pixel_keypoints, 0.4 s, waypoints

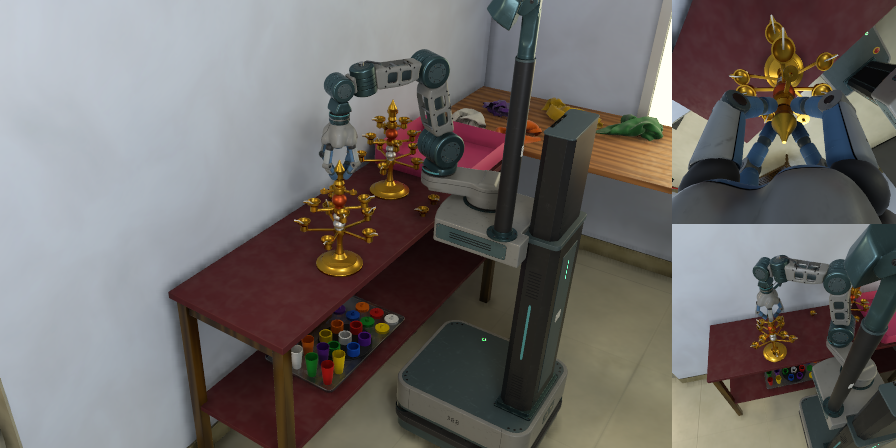R 10 -156 2113, 0 86 51, 79 31 -52, 31, tips 0 -25 157, 25 0 157, 0 25 157, -24 0 157. Base. Camera 1273, 0 -86 -51

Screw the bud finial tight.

R502365500496420494509421506t500506500i494500500m500493500r501500499 B500500500
